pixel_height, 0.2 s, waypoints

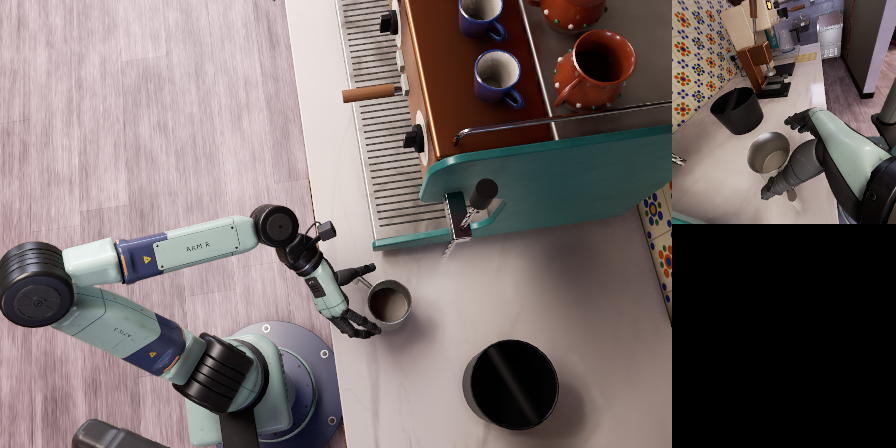R 45 1170 193, 77 64 3, 3 0 -100, 96, tips 15 -12 123, 21 106 124, 4 106 125, -13 107 122, -28 104 102. Camera 1296, -2 96 28, 100 2 0

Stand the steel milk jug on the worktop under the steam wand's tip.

R385301095500500500500
